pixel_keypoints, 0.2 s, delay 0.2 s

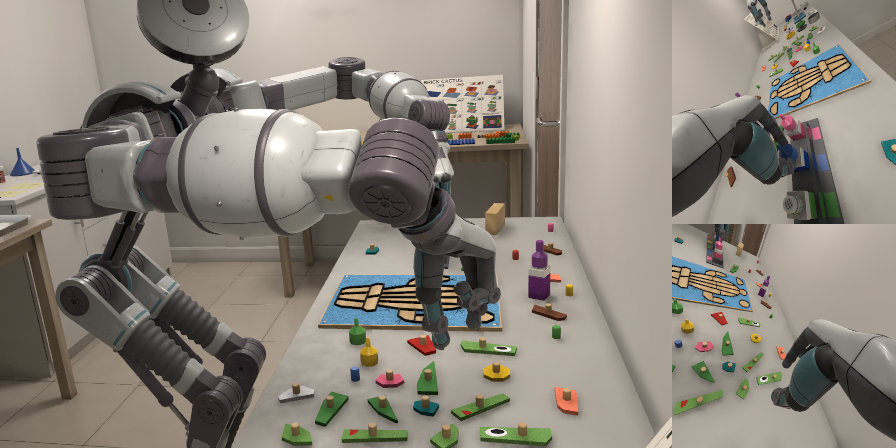R 153 125 803, 9 95 29, 76 -25 60, 25, tips 21 26 154, 23 89 155, 9 54 93. L 254 -29 1593, 12 95 29, -10 -28 95, 11, tips 24 -36 153, 25 -79 154, 9 -55 78. Base. Camera 557, -8 -95 -29

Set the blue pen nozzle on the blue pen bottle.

R617512500t500500500i501500500m500500500 L597412500602480495599484503t504472490i503526490m500500500 B500500500
